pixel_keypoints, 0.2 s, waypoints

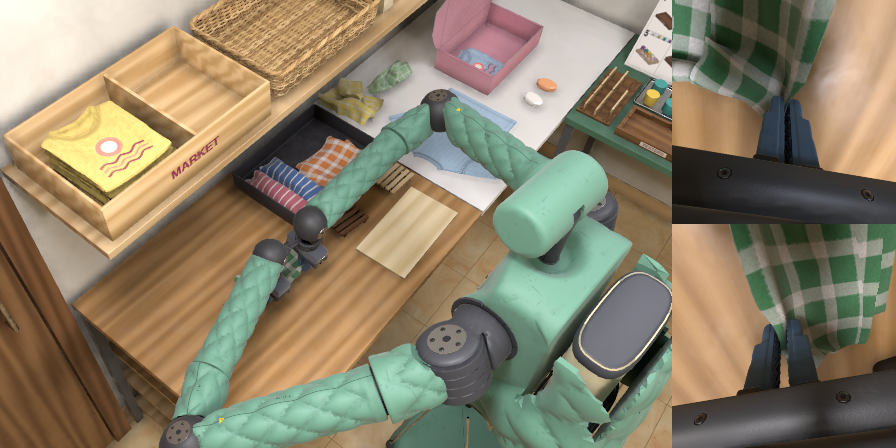R -87 112 1945, -11 54 83, -72 -62 31, 9. L -181 194 1880, -10 55 83, 73 61 -32, 3. Base. Camera 2474, 4 -61 -80

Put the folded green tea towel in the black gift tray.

R469515493468554494463546493 L430564493432600494428595493 B500500500
